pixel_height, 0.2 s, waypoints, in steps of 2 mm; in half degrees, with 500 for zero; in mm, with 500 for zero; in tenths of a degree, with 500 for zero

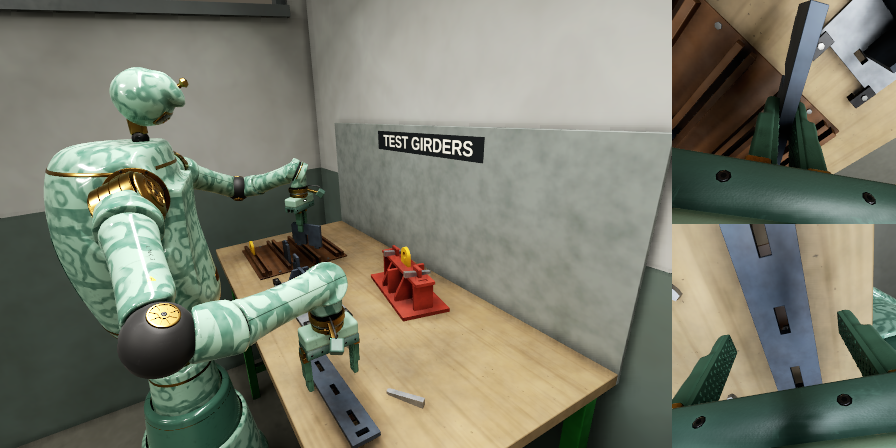R -47 524 580, 0 100 0, -90 0 -44, 90. L -155 420 1205, -1 100 0, -52 0 -85, 10. Base. Camera 1440, -2 32 95, 100 8 0

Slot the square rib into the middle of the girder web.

R331373458500500500500 L300226518499481500490 B500500500
